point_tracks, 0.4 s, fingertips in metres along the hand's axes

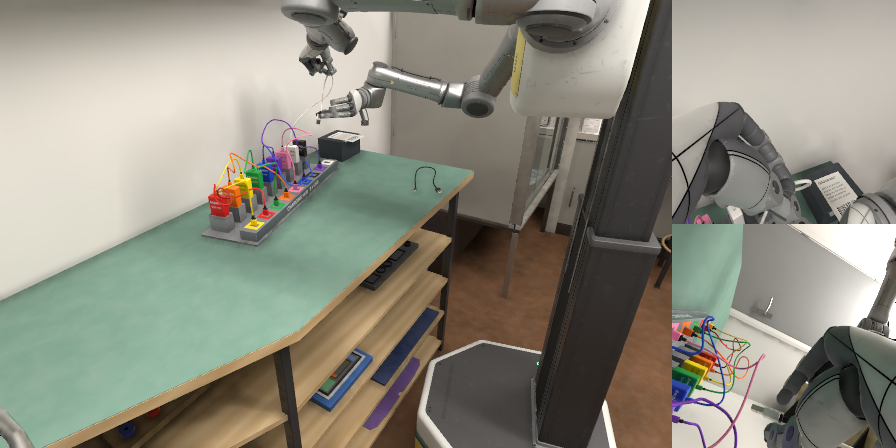R -42 -333 1322, -95 25 -17, 24 31 -92, 10, tips 16 32 134, 17 70 136, 7 47 81, -11 44 71. L -23 -448 1294, 42 50 76, 74 29 -61, 0, tips 19 -48 124, 19 -59 125, 7 -48 68, -11 -47 60. Base. Camera 1373, -4 -88 -48
0: (358.3, 106.0, 1.342)
1: (320.2, 113.6, 1.336)
2: (322.3, 114.4, 1.308)
3 thumb: (0.016, 0.032, 0.134)
4 index: (0.017, 0.070, 0.136)
5 middle: (0.007, 0.047, 0.081)
6 ring: (-0.011, 0.044, 0.071)
10: (308.5, 40.3, 1.203)
11: (329.8, 73.5, 1.287)
12: (324.9, 72.9, 1.300)
13 thumb: (0.019, -0.048, 0.124)
14 index: (0.019, -0.059, 0.125)
15 middle: (0.007, -0.048, 0.068)
16 ring: (-0.011, -0.047, 0.060)
base: (0.000, 0.000, 0.000)

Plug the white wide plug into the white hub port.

0: (357.8, 106.5, 1.346)
1: (319.9, 114.1, 1.337)
2: (321.7, 114.7, 1.313)
3 thumb: (0.016, 0.034, 0.135)
4 index: (0.017, 0.065, 0.136)
6 ring: (-0.011, 0.044, 0.070)
10: (308.4, 40.3, 1.203)
11: (329.7, 73.5, 1.287)
12: (324.8, 72.9, 1.300)
13 thumb: (0.024, -0.080, 0.102)
14 index: (0.026, -0.029, 0.101)
